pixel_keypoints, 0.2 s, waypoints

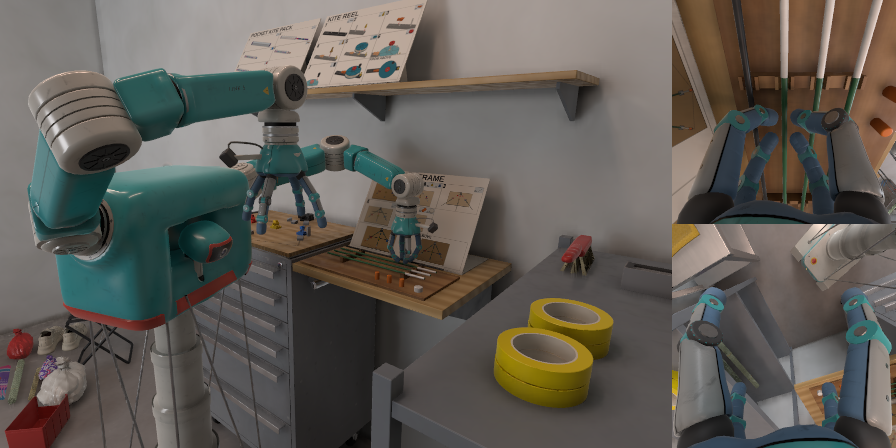R -91 -10 730, 0 97 24, 35 -22 91, 126, tips 0 -73 123, 72 0 123, 0 72 123, -72 0 123. L 199 99 1234, -1 97 24, 6 24 -97, 22, tips 0 18 123, 17 0 123, 0 -17 123, -18 0 123. Base. Camera 431, 0 -97 -24

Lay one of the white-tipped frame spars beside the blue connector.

R445385500 L569495502567558506565552499t500500500i500500500m500500500r500500500 B500500500
